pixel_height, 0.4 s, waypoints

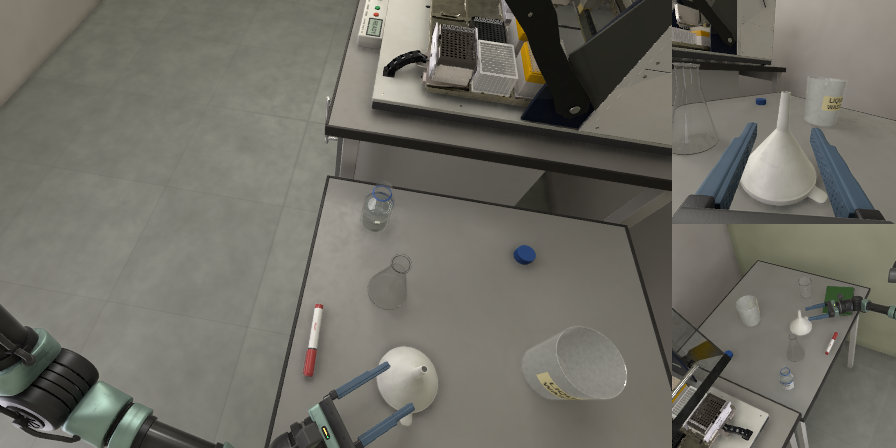R 128 626 57, 87 0 49, 49 0 -87, 59. Camera 713, 4 86 50, 100 -5 0

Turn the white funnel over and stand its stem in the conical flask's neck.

R405379084500500500490
